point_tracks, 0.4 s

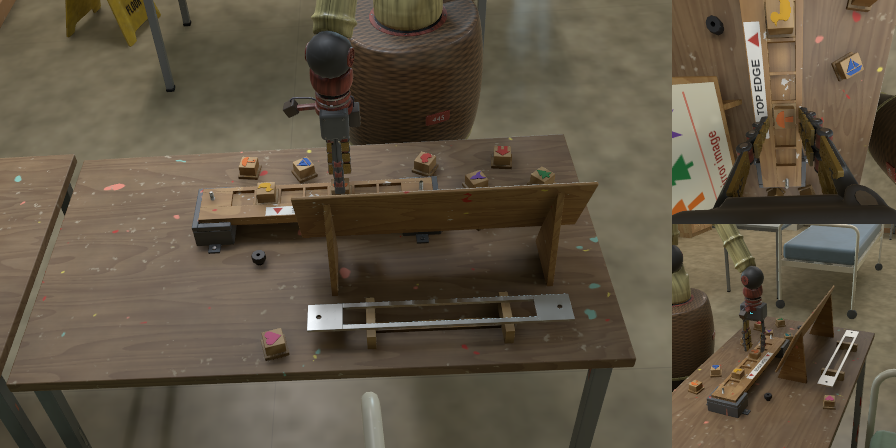R 7 -98 1604, 7 71 70, 0 -70 71, 48. Base. Camera 1160, -7 -71 -70
0: (334.5, 125.4, 1.520)
1: (338.6, 185.1, 1.580)
2: (338.4, 162.7, 1.628)
base: (0.000, 0.000, 0.000)

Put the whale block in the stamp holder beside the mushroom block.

0: (398.7, 111.9, 1.493)
1: (390.6, 175.9, 1.544)
2: (380.6, 150.9, 1.599)
